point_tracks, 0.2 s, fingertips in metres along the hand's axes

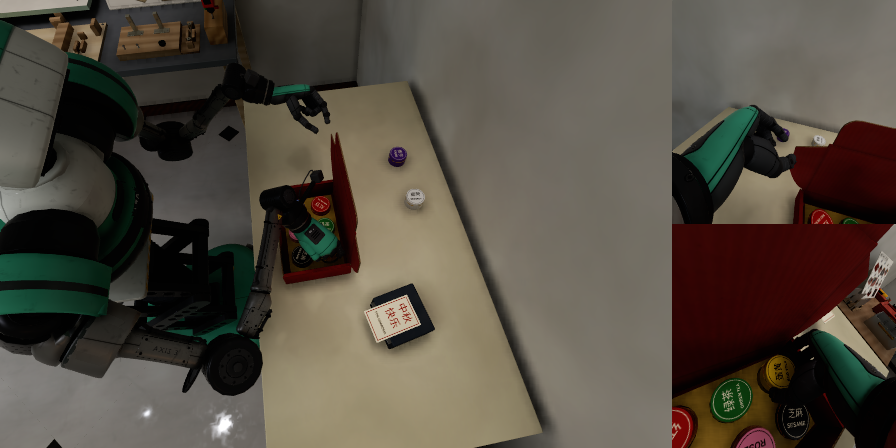R -19 62 844, 9 33 94, 75 59 -28, 33, tips 14 14 124, 15 79 126, 7 45 63, -10 43 56, -22 42 51. L -41 -256 815, 58 73 37, -75 65 -11, 12, tips 15 -28 125, 15 -66 126, 6 -44 74, -10 -40 66, -22 -39 60. Base. Camera 854, 1 -44 -90
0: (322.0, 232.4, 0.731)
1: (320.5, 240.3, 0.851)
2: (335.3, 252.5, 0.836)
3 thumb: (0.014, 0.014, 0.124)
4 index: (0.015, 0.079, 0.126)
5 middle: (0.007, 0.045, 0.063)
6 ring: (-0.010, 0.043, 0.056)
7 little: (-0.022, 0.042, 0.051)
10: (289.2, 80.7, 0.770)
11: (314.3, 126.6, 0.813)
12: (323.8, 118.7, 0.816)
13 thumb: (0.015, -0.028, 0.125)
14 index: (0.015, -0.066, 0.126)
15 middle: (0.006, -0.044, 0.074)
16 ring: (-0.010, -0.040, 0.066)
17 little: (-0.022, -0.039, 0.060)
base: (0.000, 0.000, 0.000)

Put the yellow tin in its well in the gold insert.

0: (322.0, 235.9, 0.746)
1: (322.9, 244.8, 0.864)
2: (333.4, 253.4, 0.853)
3 thumb: (0.015, 0.030, 0.122)
4 index: (0.016, 0.064, 0.124)
6 ring: (-0.010, 0.043, 0.055)
7 little: (-0.021, 0.041, 0.052)
10: (285.3, 71.7, 0.714)
11: (311.8, 120.9, 0.771)
12: (322.1, 112.4, 0.771)
15 middle: (0.006, -0.044, 0.075)
16 ring: (-0.009, -0.040, 0.066)
17 little: (-0.021, -0.040, 0.060)
